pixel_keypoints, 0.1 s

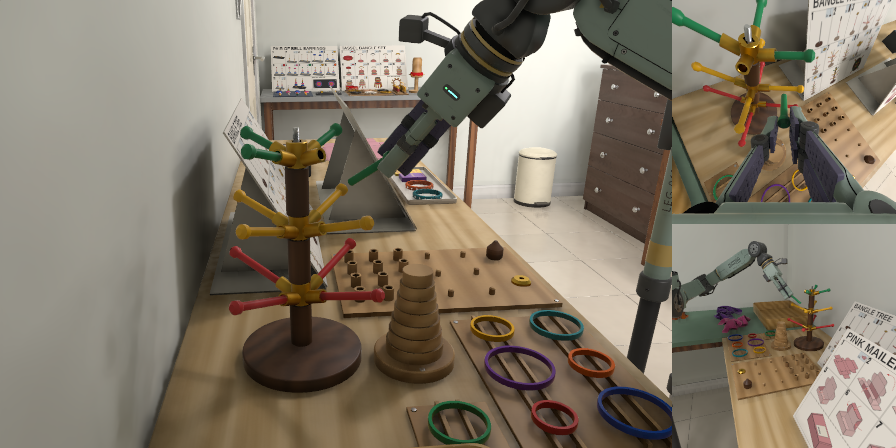R 70 -76 624, -48 57 67, 45 -49 75, 14. Base. Camera 399, 0 -94 -34

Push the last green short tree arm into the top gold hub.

R641278407552388432558377416
